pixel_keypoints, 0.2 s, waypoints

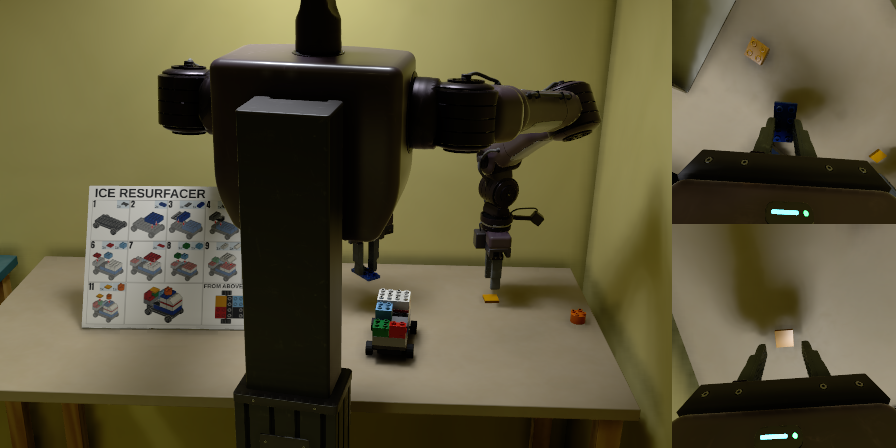R 346 120 1893, 0 93 36, 3 36 -93, 50. L 64 92 1832, 0 93 36, 83 -21 52, 25. Base. Camera 852, 0 -93 -36

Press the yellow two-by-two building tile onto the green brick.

R658504500651569500657589500 L550484440551565441547570443 B500500500
